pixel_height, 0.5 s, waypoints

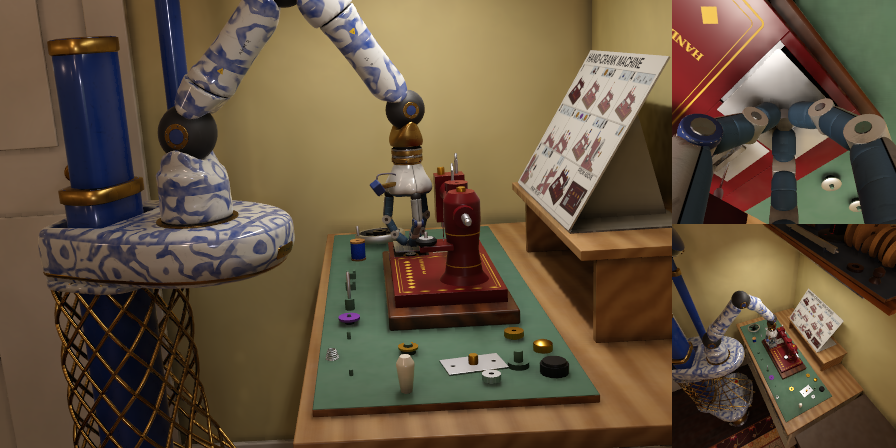R 118 398 1522, -1 100 -1, -27 1 96, 9, tips 0 -12 146, 11 6 146, -11 6 146. Base. Camera 482, -2 23 97, 100 7 0

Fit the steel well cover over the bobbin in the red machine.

R409242074495500502491t500511494i487493492m513492492 B500500500
